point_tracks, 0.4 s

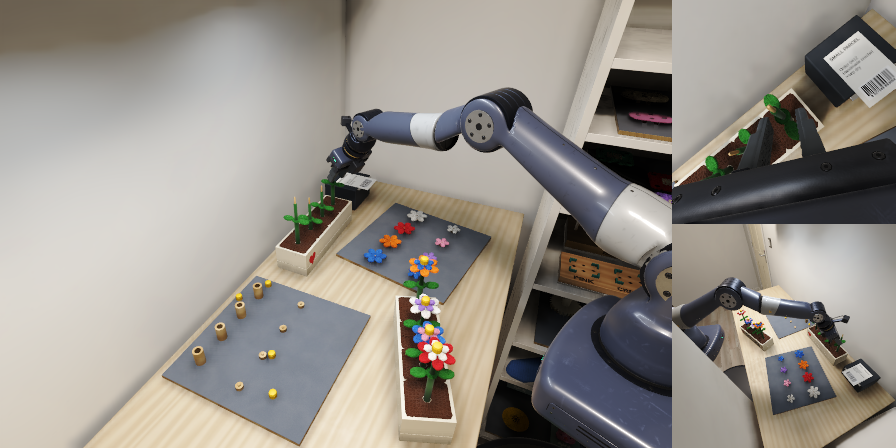R 2 -138 1180, -36 43 83, 77 -37 52, 29. Base. Camera 733, -1 -82 -57
0: (352.1, 149.7, 1.080)
1: (329.1, 176.9, 1.167)
2: (342.2, 171.6, 1.192)
base: (0.000, 0.000, 0.000)

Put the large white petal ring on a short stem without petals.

0: (370.0, 149.3, 1.041)
1: (343.4, 176.9, 1.134)
2: (371.1, 171.5, 1.161)
